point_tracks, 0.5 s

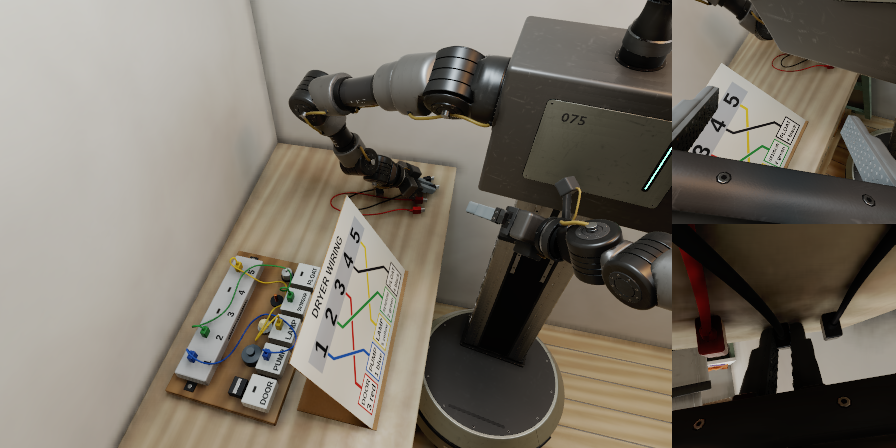R 285 -111 1432, 81 20 55, -24 -74 63, 13. L 297 -11 863, -39 -25 89, 85 28 45, 110. Base. Camera 1058, -6 -64 -77
0: (399.6, 176.6, 1.366)
1: (430.4, 190.4, 1.422)
2: (426.4, 183.1, 1.443)
10: (547.6, 234.4, 0.756)
11: (519.8, 226.6, 0.892)
12: (470.6, 206.6, 0.834)
base: (0.000, 0.000, 0.000)

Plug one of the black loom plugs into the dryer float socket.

0: (398.2, 172.2, 1.350)
1: (428.6, 184.9, 1.410)
2: (426.1, 180.3, 1.423)
10: (547.7, 234.4, 0.756)
11: (519.9, 226.6, 0.892)
12: (470.7, 206.6, 0.834)
